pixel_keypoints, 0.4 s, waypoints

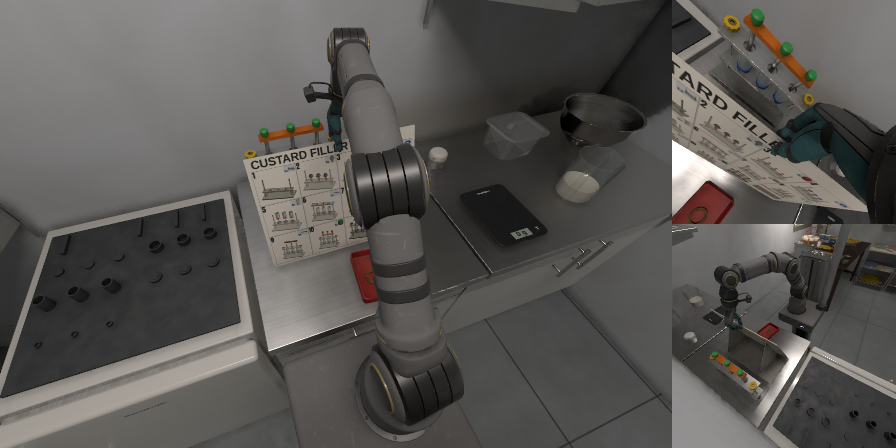R 5 -183 683, 10 88 46, -20 -44 88, 0, tips 12 34 104, 20 43 106, 6 44 104. Base. Head -19 52. Camera 690, 0 -62 -78

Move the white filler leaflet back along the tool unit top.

R492301543498381540496380539t502511496i498494498m499496498 B500500500
